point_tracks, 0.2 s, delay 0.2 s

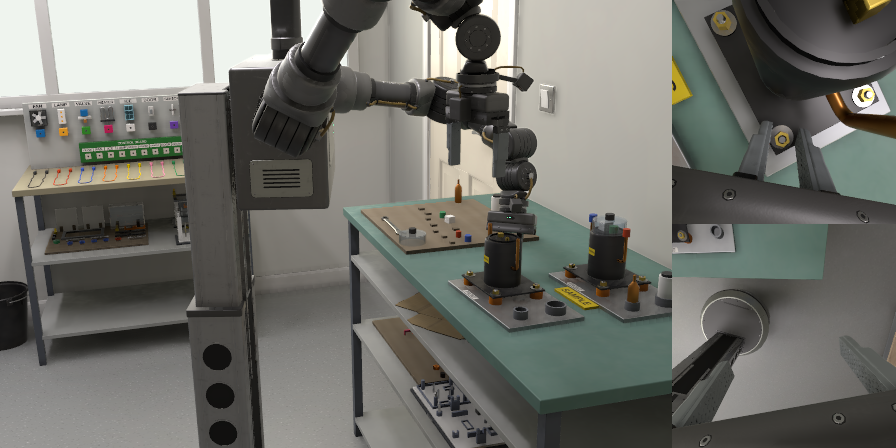R 236 -102 1314, 3 96 28, 47 23 -85, 110. L 410 93 1855, -10 99 -4, -92 -8 38, 26. Base. Camera 666, -3 -96 -28
0: (476.1, 91.2, 1.281)
1: (451.7, 156.7, 1.370)
2: (499.8, 169.4, 1.259)
10: (511.8, 212.1, 1.860)
11: (497.3, 261.1, 1.863)
12: (516.7, 263.0, 1.846)
base: (0.000, 0.000, 0.000)

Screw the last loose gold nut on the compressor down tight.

0: (476.1, 91.4, 1.280)
1: (451.7, 157.0, 1.369)
2: (499.8, 169.6, 1.258)
10: (505.2, 211.9, 1.862)
11: (501.2, 262.3, 1.854)
12: (513.4, 261.9, 1.854)
